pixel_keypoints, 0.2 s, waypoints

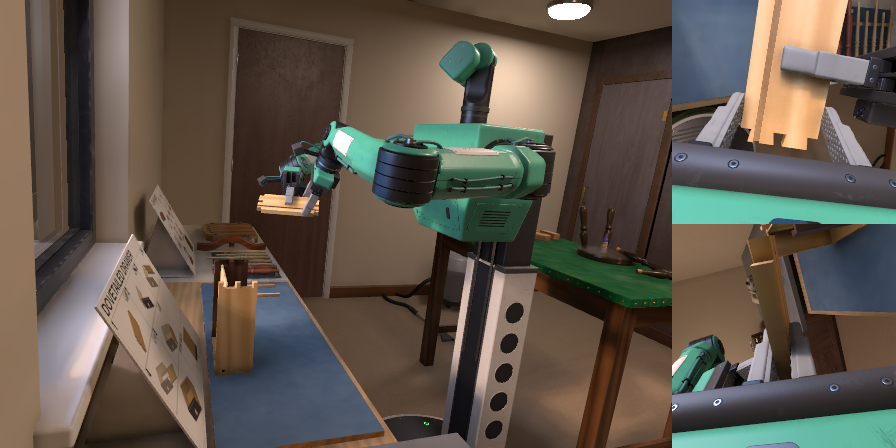R -129 -52 1174, 1 58 -82, -11 81 58, 12. L -78 -58 1168, -45 73 52, -1 -59 81, 75. Base. Camera 506, 9 -98 -19

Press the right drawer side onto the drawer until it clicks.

R455437500452466503452474498 L489414500471454496470479503
